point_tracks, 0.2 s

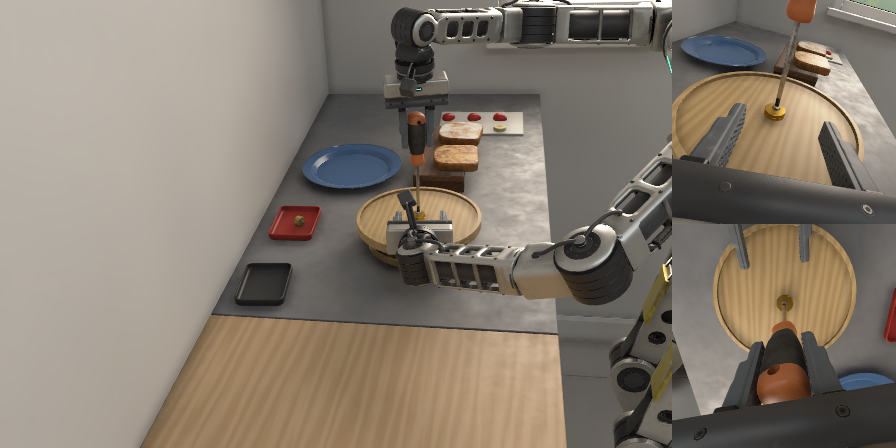R 148 -154 1450, 8 86 50, -100 7 3, 33. L 155 -11 1445, 12 -35 93, 99 -1 -13, 69. Base. Camera 1686, -7 -86 -50
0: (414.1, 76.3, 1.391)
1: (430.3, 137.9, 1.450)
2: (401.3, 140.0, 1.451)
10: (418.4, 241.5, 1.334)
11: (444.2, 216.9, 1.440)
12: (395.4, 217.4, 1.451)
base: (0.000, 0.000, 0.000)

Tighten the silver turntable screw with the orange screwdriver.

0: (414.1, 78.2, 1.391)
1: (420.9, 141.4, 1.446)
2: (410.8, 140.0, 1.455)
10: (418.4, 241.4, 1.334)
11: (444.2, 216.9, 1.440)
12: (395.3, 217.4, 1.451)
